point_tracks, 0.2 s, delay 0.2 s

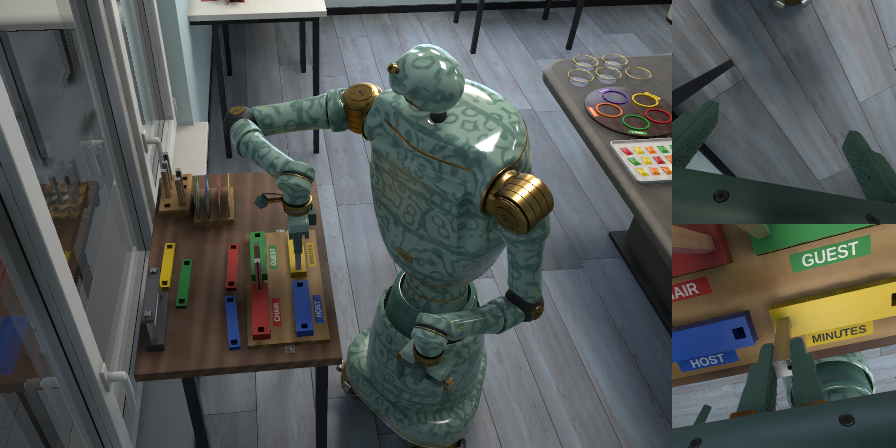R -94 54 1641, -2 75 66, -12 -66 74, 13. L 204 388 1586, -2 75 66, 78 42 -45, 110. Base. Camera 2029, 2 -74 -67
0: (296.0, 207.6, 1.561)
1: (297.3, 249.5, 1.629)
2: (296.3, 240.2, 1.654)
10: (426.3, 355.0, 1.506)
11: (444.3, 401.0, 1.556)
12: (398.2, 371.8, 1.615)
base: (0.000, 0.000, 0.000)

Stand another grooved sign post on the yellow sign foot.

0: (295.2, 208.4, 1.563)
1: (297.2, 252.2, 1.625)
2: (295.8, 238.7, 1.661)
10: (425.8, 355.2, 1.506)
11: (444.0, 401.2, 1.556)
12: (397.8, 372.0, 1.615)
